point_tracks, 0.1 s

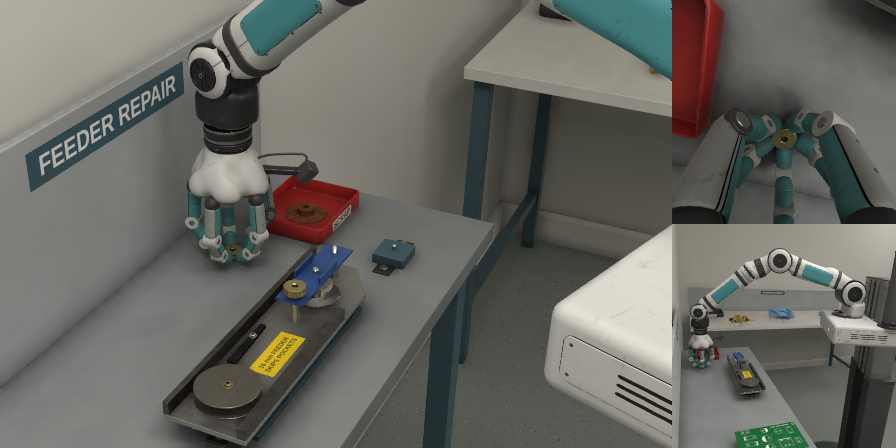R -135 32 1362, -2 87 50, -86 24 -45, 20, tips 0 -18 146, 17 -6 147, 11 15 146, -10 14 146, -17 -6 147. Base. Camera 725, 2 -87 -50
0: (228.3, 164.6, 1.303)
1: (245.2, 243.4, 1.371)
2: (217.5, 251.1, 1.353)
3: (0.000, -0.018, 0.146)
4: (0.017, -0.006, 0.147)
5: (0.011, 0.015, 0.146)
6: (-0.010, 0.014, 0.146)
7: (-0.017, -0.006, 0.147)
base: (0.000, 0.000, 0.000)

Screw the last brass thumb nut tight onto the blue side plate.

0: (228.3, 163.3, 1.302)
1: (240.0, 243.7, 1.367)
2: (222.8, 248.5, 1.356)
3: (0.000, -0.011, 0.142)
4: (0.005, -0.002, 0.140)
5: (0.003, 0.005, 0.140)
6: (-0.003, 0.005, 0.140)
7: (-0.004, -0.001, 0.140)
